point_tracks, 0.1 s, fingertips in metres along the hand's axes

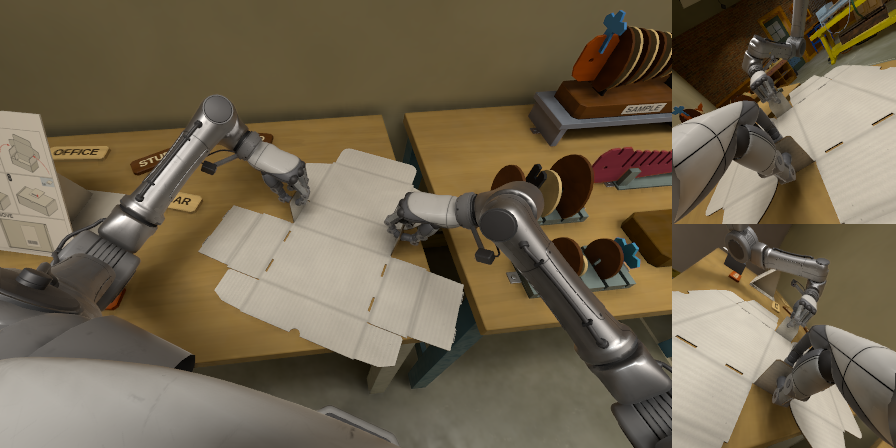R 132 24 702, -28 46 84, -87 -50 -2, 0, tips 18 41 122, 20 56 123, 7 49 68, -11 46 60. L -87 -48 755, 28 65 71, -89 -9 44, 0, tips 18 -40 122, 20 -56 123, 7 -49 67, -11 -47 60. Base. Head 22 54. Camera 626, 0 -59 -81
0: (426.9, 205.7, 0.601)
1: (401.7, 236.5, 0.702)
2: (393.5, 231.8, 0.702)
3 thumb: (0.018, 0.041, 0.122)
4 index: (0.020, 0.056, 0.123)
5 middle: (0.007, 0.049, 0.068)
6 ring: (-0.011, 0.046, 0.060)
10: (274.9, 160.6, 0.670)
11: (293.1, 201.4, 0.759)
12: (300.5, 202.0, 0.750)
13 thumb: (0.018, -0.040, 0.122)
14 index: (0.020, -0.056, 0.123)
15 middle: (0.007, -0.049, 0.067)
16 ring: (-0.011, -0.047, 0.060)
base: (0.000, 0.000, 0.000)
head: (0.385, 0.937)

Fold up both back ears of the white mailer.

0: (427.1, 206.5, 0.601)
1: (402.1, 237.2, 0.702)
2: (393.9, 232.5, 0.702)
3 thumb: (0.022, 0.058, 0.114)
4 index: (0.021, 0.047, 0.118)
10: (275.6, 160.4, 0.670)
11: (293.7, 201.3, 0.759)
12: (301.2, 201.8, 0.750)
13 thumb: (0.022, -0.057, 0.114)
14 index: (0.022, -0.047, 0.118)
15 middle: (0.007, -0.050, 0.068)
head: (0.383, 0.935)
